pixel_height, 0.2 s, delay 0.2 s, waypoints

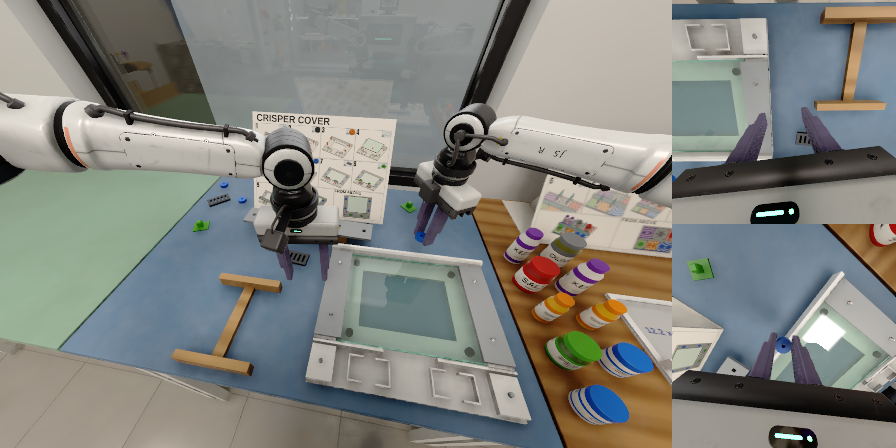R 214 403 366, 0 100 1, 32 1 -95, 26. L -60 401 258, 0 100 0, -100 0 2, 61. Base. Camera 498, 0 71 71, 100 0 0

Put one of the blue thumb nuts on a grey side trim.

R464253093499443499474 L306271097501500500500 B500500500
